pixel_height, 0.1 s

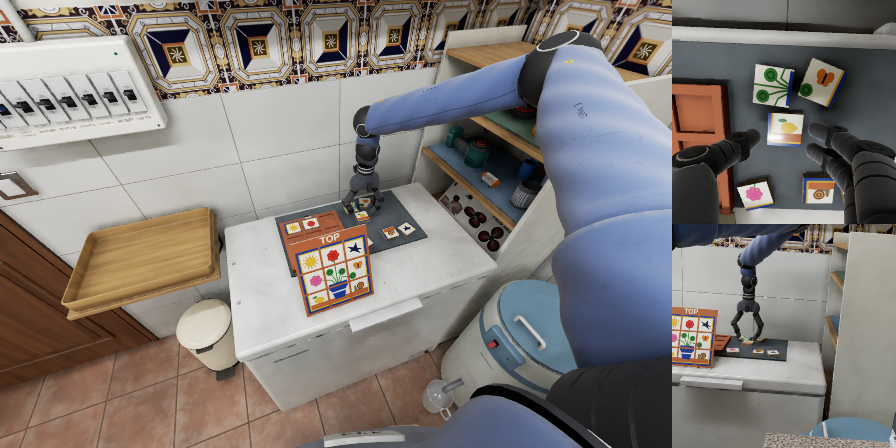R 100 703 767, 0 100 0, 95 0 31, 60, tips 0 -42 176, 15 40 178, -15 41 178. Base. Camera 764, 0 72 70, 100 0 0

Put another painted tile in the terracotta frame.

R361210053501501500501t500501500i500500500m500500500 B500500500
